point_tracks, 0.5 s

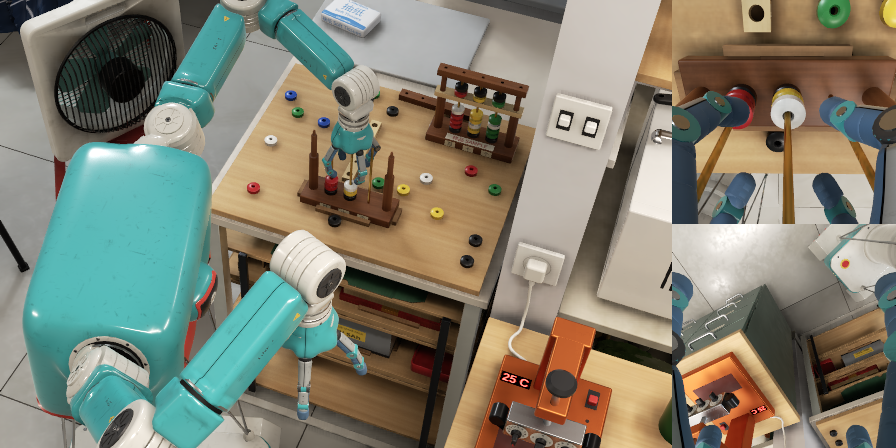R -39 190 1353, -2 65 76, 6 -76 65, 126, tips 0 -73 123, 72 0 123, 0 72 123, -72 0 123. L 29 -116 2041, -4 65 76, 91 -29 29, 59, tips 0 37 123, 36 0 123, 0 -36 123, -36 0 123. Base. Camera 2349, 3 -65 -76
0: (306.7, 311.8, 1.262)
1: (302.1, 411.2, 1.306)
2: (310.5, 319.4, 1.401)
3: (0.000, -0.073, 0.123)
4: (0.072, 0.000, 0.123)
5: (0.000, 0.072, 0.123)
6: (-0.072, 0.000, 0.123)
10: (352.2, 123.4, 1.950)
11: (366.8, 161.0, 2.053)
12: (331.5, 171.6, 2.029)
13: (0.000, 0.037, 0.123)
14: (0.036, 0.000, 0.123)
15: (0.000, -0.036, 0.123)
16: (-0.036, 0.000, 0.123)
base: (0.000, 0.000, 0.000)

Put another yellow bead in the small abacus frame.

0: (306.8, 311.9, 1.262)
1: (302.2, 411.3, 1.306)
2: (310.6, 319.4, 1.401)
10: (352.7, 116.3, 1.936)
11: (367.8, 154.3, 2.039)
12: (331.3, 165.2, 2.015)
13: (0.000, 0.038, 0.124)
14: (0.037, 0.000, 0.123)
15: (0.000, -0.038, 0.123)
16: (-0.037, 0.000, 0.123)
